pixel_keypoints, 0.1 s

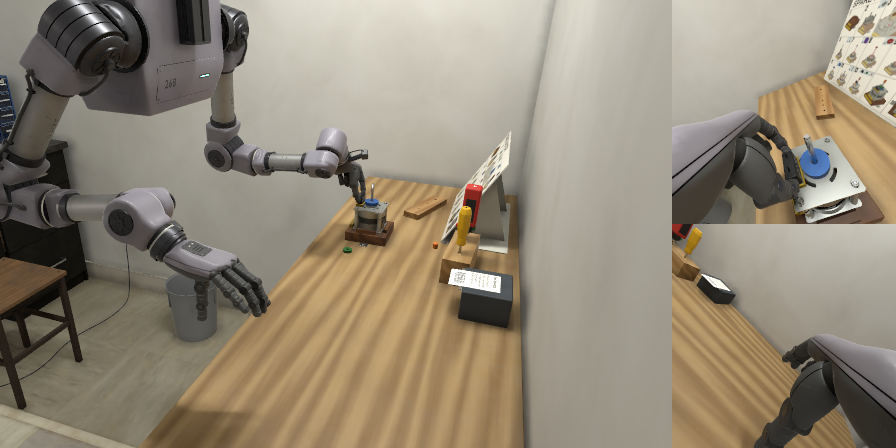R -176 144 839, 28 93 22, 94 -21 -28, 96, tips 15 -12 123, 26 105 124, 5 106 125, -16 106 122, -40 102 103. L 70 -86 1490, 24 90 38, -20 43 -88, 18, tips 14 -24 124, 23 -70 125, 5 -45 63, -12 -43 56, -28 -40 52. Base. Camera 658, 3 -91 -41

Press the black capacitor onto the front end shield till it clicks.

R372527500 L513402501521459505522455496t503472490i497525491m500500499r500500499l500500500 B500500500
